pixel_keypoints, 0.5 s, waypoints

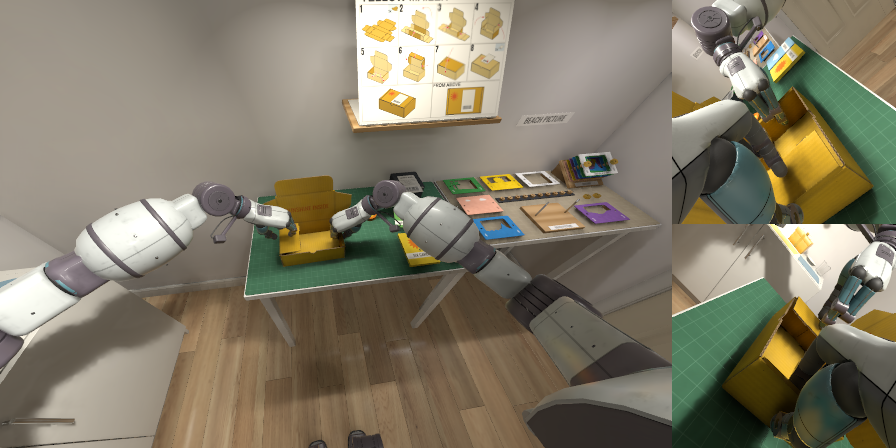R 16 44 822, -17 47 87, -97 9 -24, 0, tips 22 46 152, 25 70 154, 9 55 78. L -181 34 758, 4 45 89, -98 17 -4, 20, tips 22 -29 152, 23 -85 154, 8 -54 91. Base. Head -9 49. Camera 686, 0 -66 -75

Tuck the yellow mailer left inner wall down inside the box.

R510495508506518507501519507t505513496i502487495m500500500 L443498539444523530453521534t499494499i501507499m500499498
